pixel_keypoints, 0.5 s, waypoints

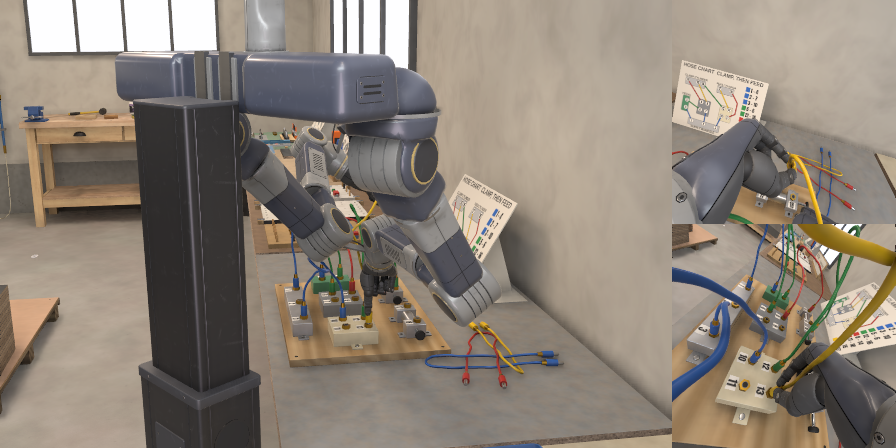R 71 184 1629, -7 96 27, 8 -26 96, 0, tips 16 37 124, 17 54 125, 6 44 67, -10 41 59, -21 40 53. L 128 -41 1662, 46 80 -39, -78 16 -60, 4, tips 15 -30 124, 16 -53 125, 7 -46 62, -10 -44 56, -22 -42 51. Base. Camera 1524, -1 -97 -25

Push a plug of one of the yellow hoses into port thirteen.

R536560502532639500532634500t500507498i500494498m501500500r500501500l500501500 L530410501553473502559470500t503484495i502513494m500500500r500501500l501500500 B500500500
